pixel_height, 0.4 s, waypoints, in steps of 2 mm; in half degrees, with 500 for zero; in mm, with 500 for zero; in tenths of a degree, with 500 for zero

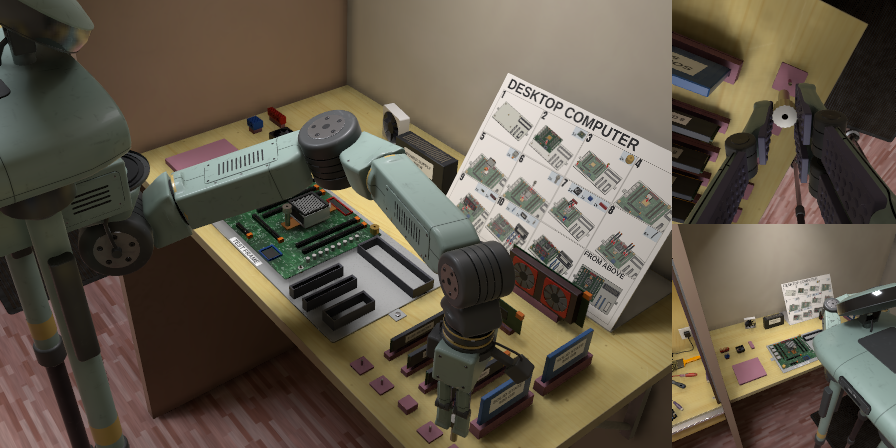R 165 829 688, 0 100 0, -52 0 -86, 15. Base. Camera 1761, 0 60 80, 100 0 0

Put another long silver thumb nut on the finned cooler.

R428344481500440500493 B500500500
